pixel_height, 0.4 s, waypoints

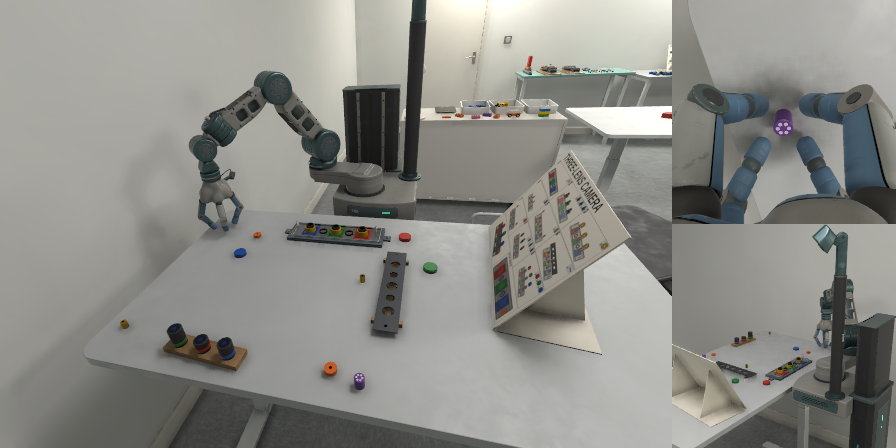R -422 540 951, 0 100 0, 41 0 -91, 47, tips 0 -33 157, 33 0 158, 0 33 158, -33 0 157. Base. Camera 568, -3 52 86, 100 7 0

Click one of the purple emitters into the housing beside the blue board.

R223222024500500500493t500505500i494500500m500494500r506500500 B500500500
